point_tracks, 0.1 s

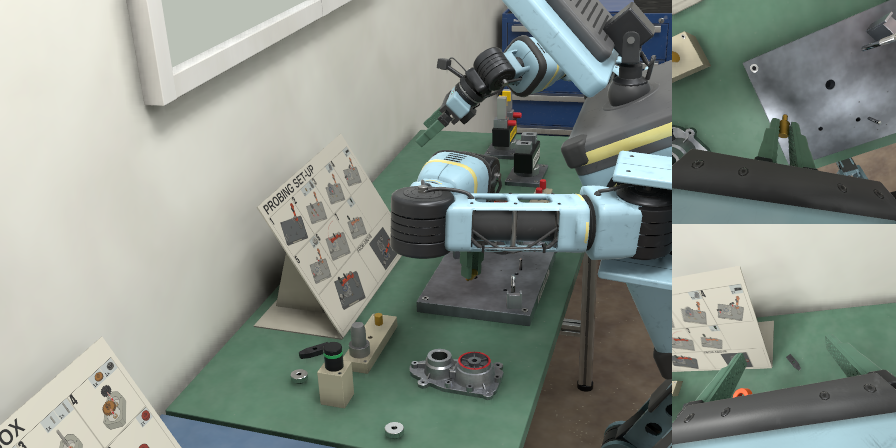R 204 -209 2013, -66 60 46, 23 -42 88, 110. L 262 88 1727, 3 88 48, 82 -29 48, 14. Base. Camera 902, -8 -91 -41
0: (463.8, 95.2, 1.958)
1: (421.0, 140.1, 1.956)
2: (429.3, 121.2, 2.070)
10: (473.0, 214.0, 1.670)
11: (476.9, 265.7, 1.736)
12: (463.6, 271.4, 1.719)
base: (0.000, 0.000, 0.000)

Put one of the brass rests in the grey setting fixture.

0: (463.9, 95.1, 1.958)
1: (421.1, 140.1, 1.956)
2: (429.4, 121.2, 2.070)
10: (473.4, 207.4, 1.691)
11: (482.0, 262.4, 1.742)
12: (472.5, 267.0, 1.728)
